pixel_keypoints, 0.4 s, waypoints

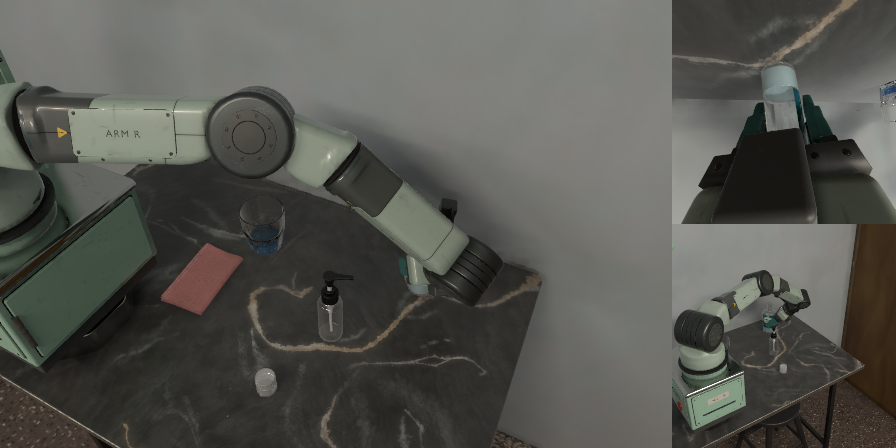R 148 67 922, -11 3 99, -99 12 -11, 52. Camera 742, -1 -72 -69

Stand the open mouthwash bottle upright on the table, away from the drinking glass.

R605562500614551503552564498
